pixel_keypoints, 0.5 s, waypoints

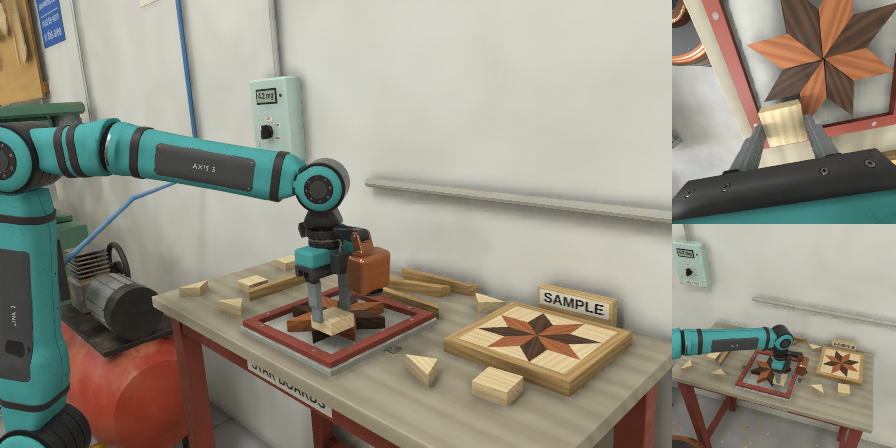R -8 152 966, 6 97 23, 75 -20 63, 53. Camera 1291, -7 -97 -22

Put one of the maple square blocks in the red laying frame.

R490550509482655511509637505
